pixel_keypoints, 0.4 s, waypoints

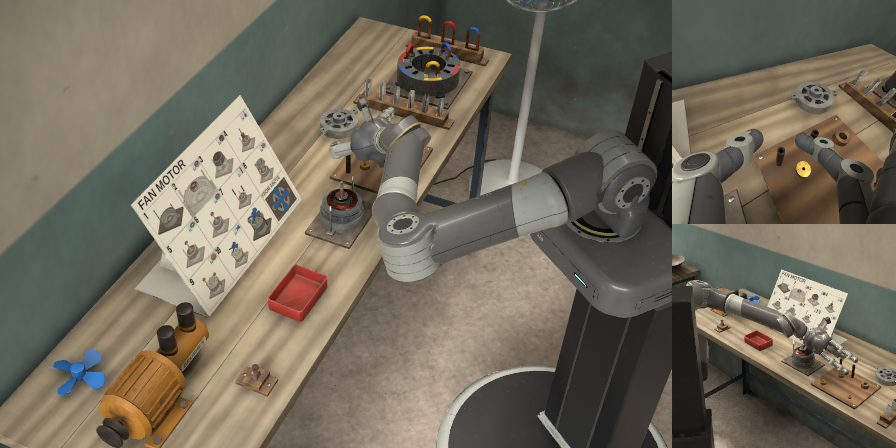R 35 -201 2173, -42 -7 90, 84 -40 36, 39, tips 0 -38 176, 30 125 157, 0 24 178, -30 124 157. Base. Camera 1442, -1 -73 -68

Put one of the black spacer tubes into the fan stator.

R536376500507380503519372498t500514498i500498502m500490497r500498502 B500500500
